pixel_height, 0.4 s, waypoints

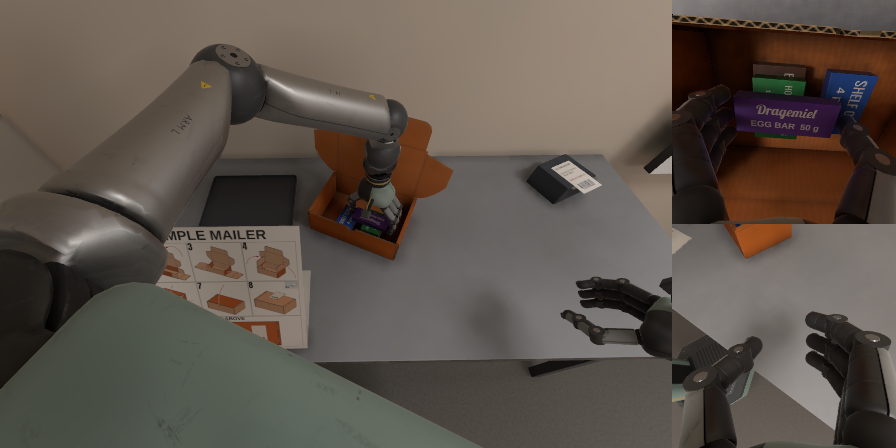R 442 511 182, -46 67 58, 79 0 62, 44, tips 0 -31 145, 23 30 147, 0 30 146, -23 30 146. L 99 638 479, 2 100 0, -90 1 43, 106, tips 0 64 145, 23 -59 147, 0 -59 147, -23 -58 147. Base. Head 24 54. Camera 690, 0 81 58, 100 0 0

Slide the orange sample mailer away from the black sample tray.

R581305179500500500501t500499500i500501500m500500500r500501500 L371214061500500500501t500500500i500498500m500498500r500497500 E499500
